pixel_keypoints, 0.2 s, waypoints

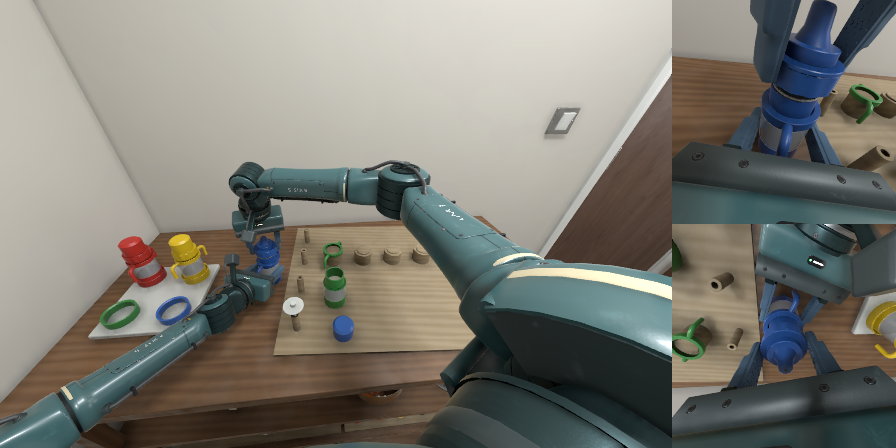R -190 61 602, -6 71 70, -95 17 -26, 57. L -192 126 648, 23 -27 94, 97 15 -20, 57. Base. Head -35 34. Camera 1332, 0 -83 -56

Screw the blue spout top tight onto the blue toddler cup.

R421486502441531500416539504 L408597500444567502423560499 E500500
